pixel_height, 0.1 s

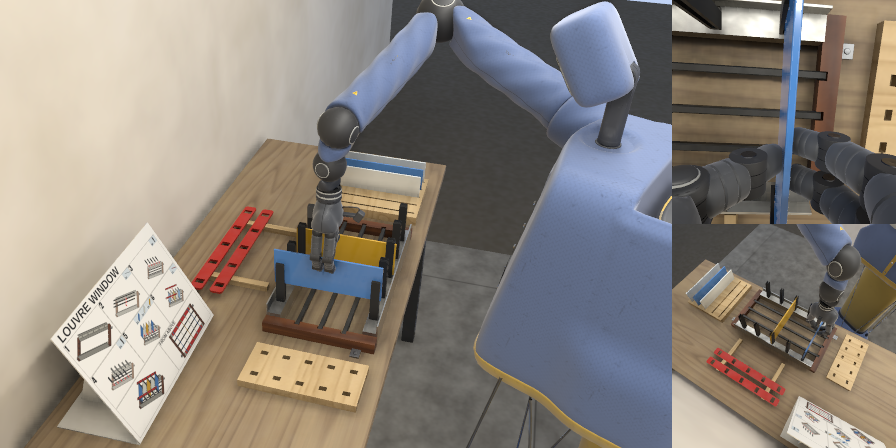R 7 1027 1374, 0 100 -5, -26 -5 -96, 0, tips 0 -10 175, 15 11 177, -15 11 178. Base. Camera 1213, 2 55 83, 100 -3 0

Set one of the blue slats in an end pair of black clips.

R326271158500500500501t500529483i500476488m500475487
